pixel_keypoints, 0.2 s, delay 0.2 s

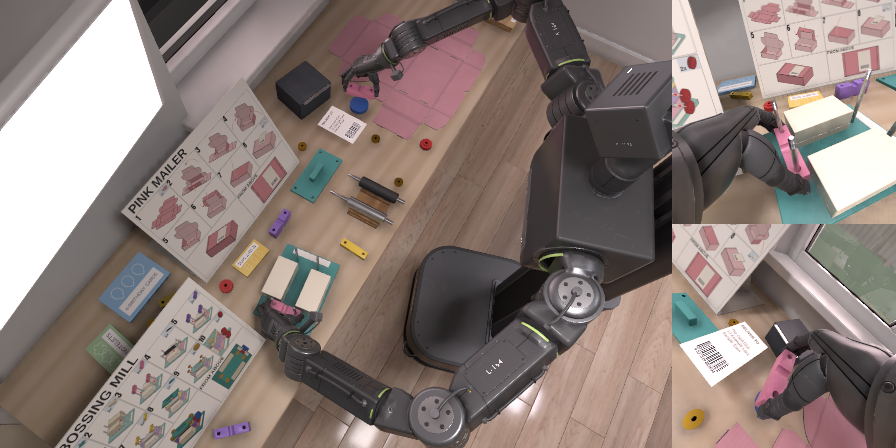R 67 -364 1286, -6 51 86, -97 -25 8, 71, tips 13 -4 104, 20 80 105, 5 80 105, -8 36 47, -18 35 43. L -123 206 1133, 17 -10 98, 93 35 -13, 71, tips 13 3 105, 20 -81 106, 6 -81 106, -9 -36 47, -18 -35 43. Base. Camera 1178, 2 -38 -92

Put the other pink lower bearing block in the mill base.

R529245500537303500511294499t501520501i499489501m500488499r500500500l500500500 L433651510462637510434619508t501479501i499511501m500511499r500501500l500500500 B500500500
